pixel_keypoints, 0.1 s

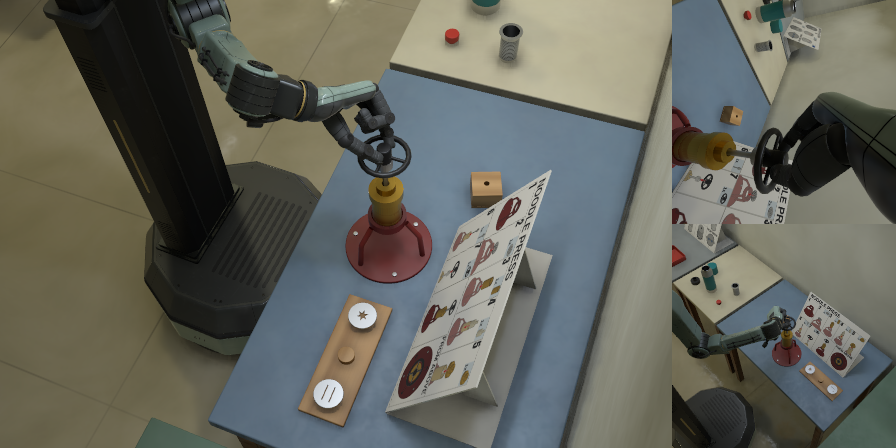R 78 -131 1359, 62 70 34, 58 -71 39, 8, tips 18 36 148, 21 74 150, 8 54 76, -14 52 68. Base. Camera 1388, -8 -54 -84

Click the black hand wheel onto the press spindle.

R503308503542393505548381503t506533487i506466485m500500500r500500500 B500500500
